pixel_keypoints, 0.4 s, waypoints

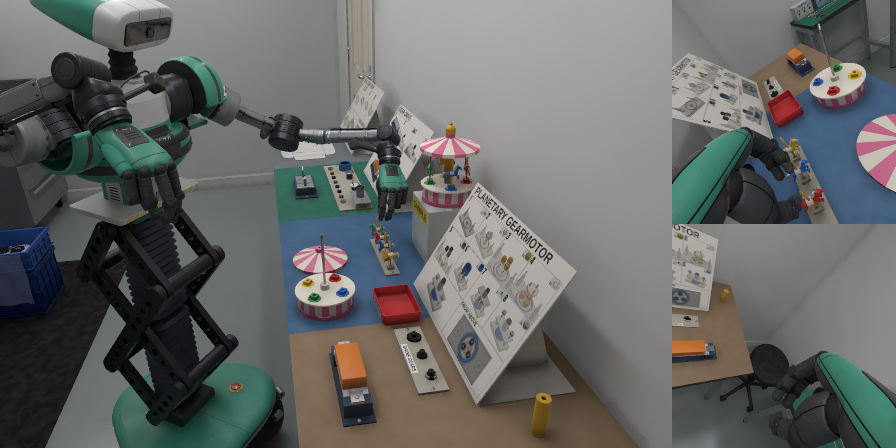R -257 -14 762, 3 90 43, 79 24 -56, 13, tips 15 33 124, 24 61 126, 6 61 125, -10 40 66, -21 39 60. L 129 -28 1427, -9 93 36, -13 -37 92, 25, tips 15 -26 124, 24 -66 125, 6 -66 125, -10 -40 66, -21 -39 59. Base. Camera 1512, -4 -90 -43

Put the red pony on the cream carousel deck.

R310365500320480498331487502t500500500m500500500r500500500l500500500 L550428505543486502546494508t500499501i500499500m501499500r500500500l500500500 B500500500
